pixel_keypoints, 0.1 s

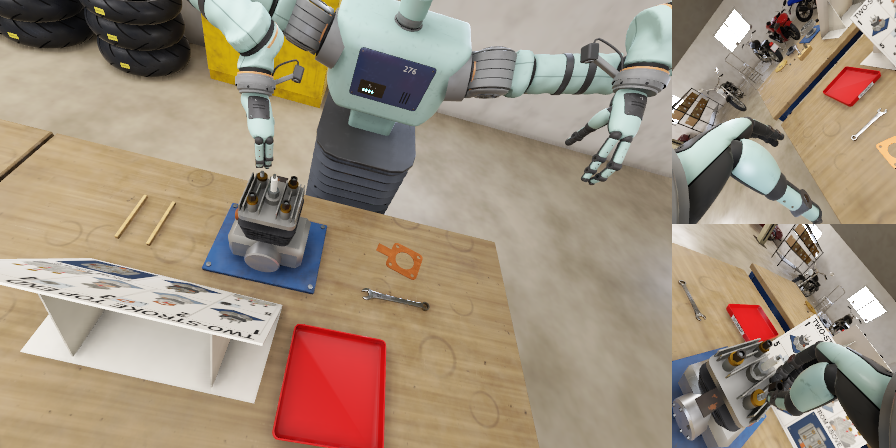R -138 -121 568, -20 61 76, 17 79 -59, 5, tips 13 28 104, 20 49 105, 5 44 105. L 435 -118 535, -20 57 79, 14 -79 60, 81, tips 13 10 103, 18 -89 104, 3 -90 105. Base. Camera 665, 20 -57 -79

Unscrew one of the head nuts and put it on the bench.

R428317500426399498427409504t500508498i499494498m500497498 L810309500732374500751429500 B500500500
